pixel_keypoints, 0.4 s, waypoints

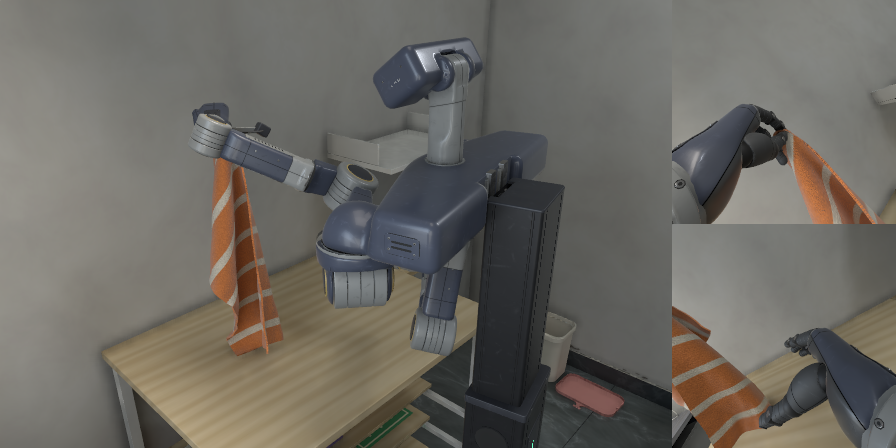R 24 103 1524, -91 38 -16, -34 -47 81, 96, tips 15 -13 123, 21 106 124, 4 106 125, -12 107 121, -28 104 102. L -260 -201 1290, -11 35 93, 14 93 -33, 0, tips 20 -68 115, 20 -78 125, 5 -37 119, -13 -58 121, -28 -60 110. Base. Camera 1735, -3 -92 -39

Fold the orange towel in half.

R551537500516573502505542507t500501500i500501499m500500500r500500500l500500500 L392303500396351500395340500t500487490i500517497m500500500r500500500l500500500 B500500500
